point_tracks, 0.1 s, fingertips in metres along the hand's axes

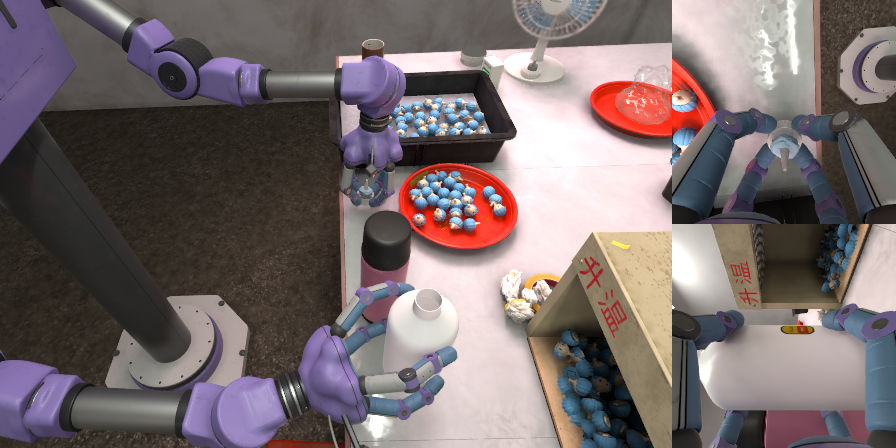R 121 169 597, 92 -33 22, -25 -4 97, 128, tips 0 -75 179, 73 -1 179, -1 72 179, -71 2 179. L 70 -70 948, -4 73 68, -76 42 -50, 34, tips 0 27 179, 26 0 179, -1 -27 179, -28 0 179. Camera 730, -4 -64 -76
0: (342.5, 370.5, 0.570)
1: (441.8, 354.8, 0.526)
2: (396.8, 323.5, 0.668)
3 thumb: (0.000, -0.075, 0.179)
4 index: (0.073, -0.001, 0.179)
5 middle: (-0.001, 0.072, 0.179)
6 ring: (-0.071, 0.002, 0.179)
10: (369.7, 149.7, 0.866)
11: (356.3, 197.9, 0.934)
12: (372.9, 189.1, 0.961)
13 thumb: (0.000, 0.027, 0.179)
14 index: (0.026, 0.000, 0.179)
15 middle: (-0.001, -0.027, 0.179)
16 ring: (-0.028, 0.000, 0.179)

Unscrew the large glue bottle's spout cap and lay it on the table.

0: (376.1, 368.1, 0.578)
1: (475.3, 358.6, 0.534)
2: (432.1, 328.3, 0.664)
3 thumb: (0.000, -0.062, 0.178)
4 index: (0.054, 0.012, 0.176)
5 middle: (0.013, 0.055, 0.176)
6 ring: (-0.056, -0.012, 0.176)
10: (368.7, 155.5, 0.879)
11: (358.0, 201.5, 0.950)
12: (369.9, 195.1, 0.970)
13 thumb: (-0.002, 0.011, 0.171)
14 index: (0.005, -0.003, 0.168)
15 middle: (0.002, -0.004, 0.167)
16 ring: (-0.002, 0.004, 0.164)
